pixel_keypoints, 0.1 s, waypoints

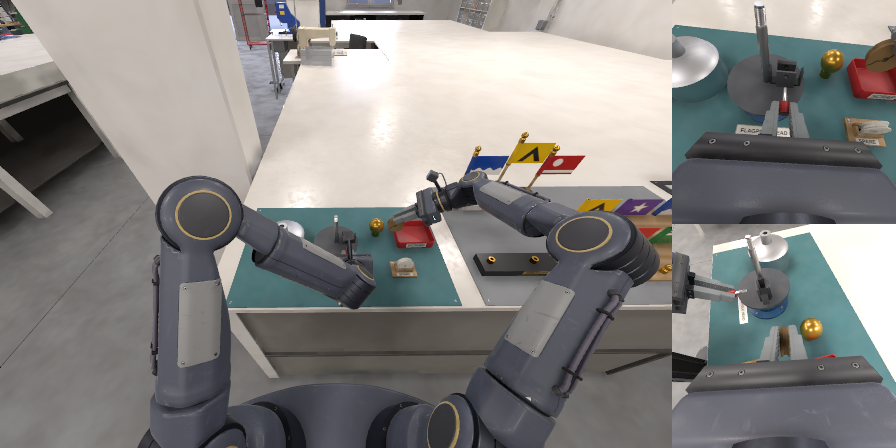R 193 -19 745, -79 34 51, 16 -70 70, 13. L 36 90 709, -1 -17 99, 100 -1 1, 14. Base. Head 0 45. Camera 665, 0 -71 -71

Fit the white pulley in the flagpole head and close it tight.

R613467548574488562575482548 L514565500514544500507544500 B500500500 E501500
